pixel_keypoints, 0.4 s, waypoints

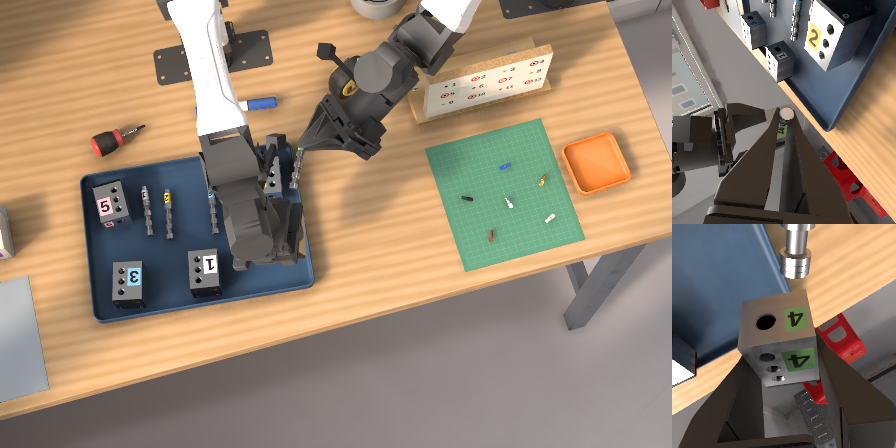R -76 15 1656, 30 54 79, 95 -11 -29, 45. L -46 -124 1675, -67 68 29, 63 31 71, 9. Camera 1671, -3 -33 -94

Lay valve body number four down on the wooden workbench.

R423459514421538507456527518 L538311496486392498477381504
